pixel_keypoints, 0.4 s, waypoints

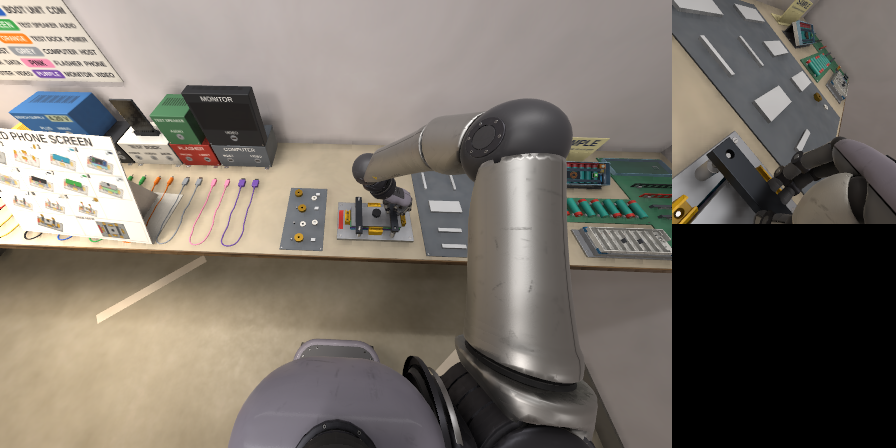R 170 -39 657, 1 53 85, 100 2 -2, 14, tips 13 25 104, 19 52 105, 5 52 105, -8 36 46. Base. Head 2 58. Camera 598, 0 -53 -85

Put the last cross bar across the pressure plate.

R572441513554481509560482512t503524490i498486495m500489495r500500500 B500500500
